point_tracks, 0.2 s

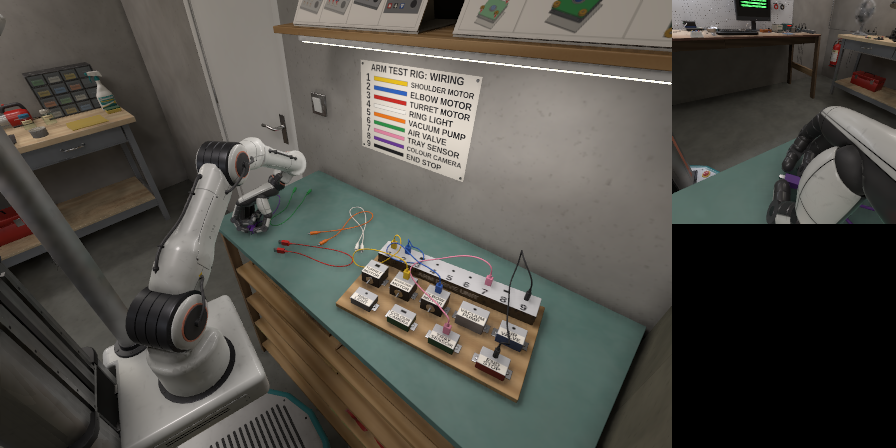R -304 36 1195, -5 99 10, -99 -6 11, 4, tips 25 48 154, 25 85 155, 9 62 104, -14 57 93, -30 56 84. Base. Camera 731, -7 -80 -60
0: (251.1, 199.5, 1.183)
1: (253.6, 233.2, 1.193)
2: (247.1, 232.8, 1.196)
3: (0.025, 0.048, 0.154)
4: (0.025, 0.085, 0.155)
5: (0.009, 0.062, 0.104)
6: (-0.014, 0.057, 0.093)
7: (-0.030, 0.056, 0.084)
base: (0.000, 0.000, 0.000)

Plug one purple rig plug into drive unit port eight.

0: (251.4, 200.9, 1.185)
1: (254.1, 234.5, 1.195)
2: (247.2, 234.0, 1.198)
3: (0.025, 0.047, 0.154)
4: (0.025, 0.086, 0.156)
5: (0.009, 0.062, 0.106)
6: (-0.014, 0.057, 0.094)
